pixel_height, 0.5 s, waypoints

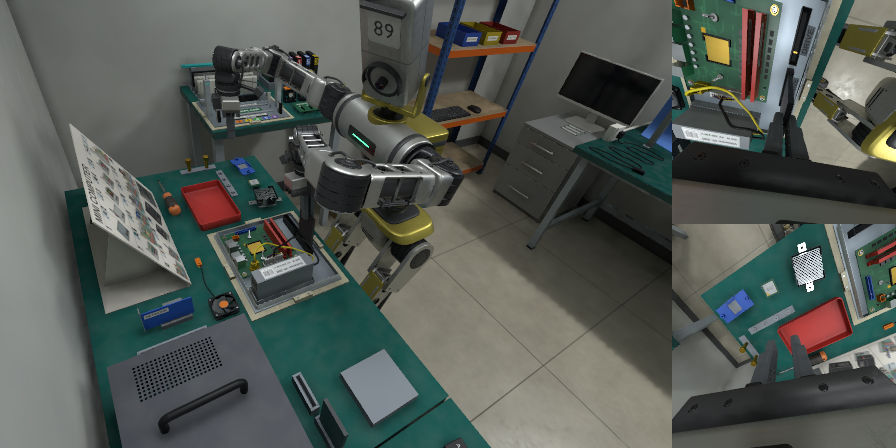R -245 558 1032, 0 100 0, 29 0 -96, 20. L 6 643 790, 10 98 -15, 84 0 54, 6. Base. Camera 777, 8 64 76, 99 -13 0

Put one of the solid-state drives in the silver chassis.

R230131219 L306220106500500500495 B500500500
